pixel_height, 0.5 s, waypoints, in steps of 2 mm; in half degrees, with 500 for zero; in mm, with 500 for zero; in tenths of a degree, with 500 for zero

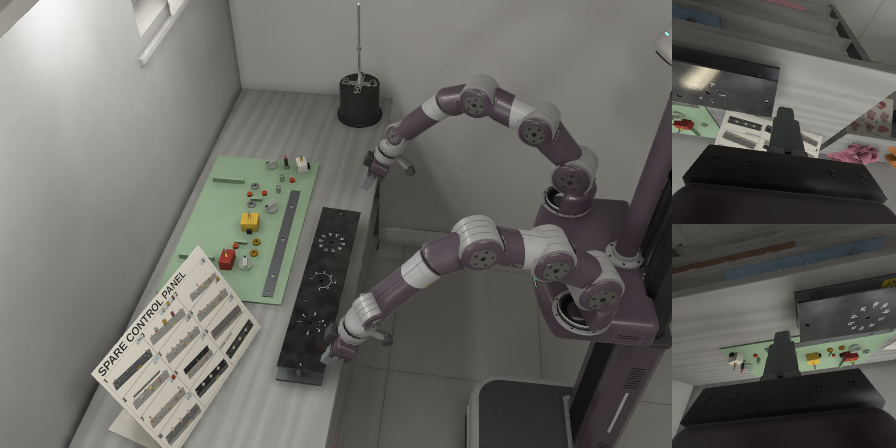R 46 1341 1566, -44 90 7, -16 0 -99, 0. L -61 1335 933, -44 89 8, -16 0 -99, 0. Base. Camera 2309, -2 69 72, 100 3 0

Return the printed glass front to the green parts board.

R341193463502500509500 L298363467502501508500 B500500500
